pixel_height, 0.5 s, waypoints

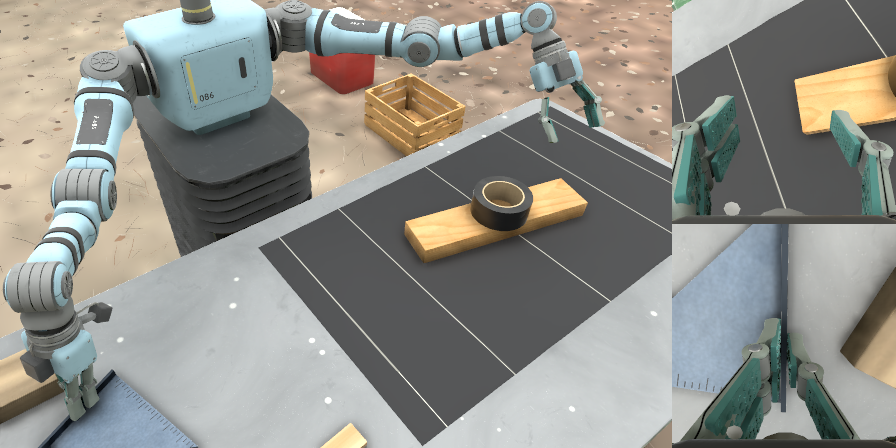R -404 735 390, -8 99 -15, -88 0 47, 5. L 476 610 914, 34 76 -56, -94 26 -21, 80. Camera 772, -1 69 72, 100 2 0

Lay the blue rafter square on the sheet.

R114369082486475498495 L573127163
